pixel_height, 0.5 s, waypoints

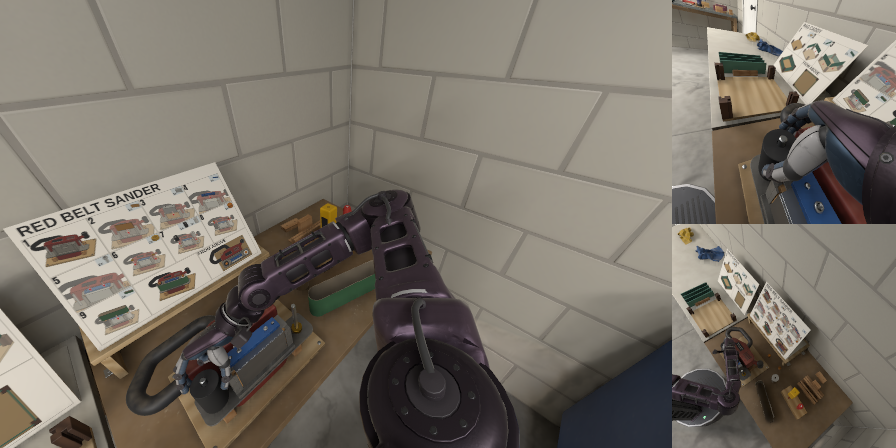R -233 501 192, 0 89 -45, -100 -3 -6, 53, tips 13 7 105, 20 72 105, 5 73 106, -8 36 47, -18 35 43. Base. Head -58 37. Camera 659, 0 60 80, 100 0 0

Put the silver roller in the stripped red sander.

R206364197500507500509t500494500i500505500m500504500r500498507l500498505 B500500500
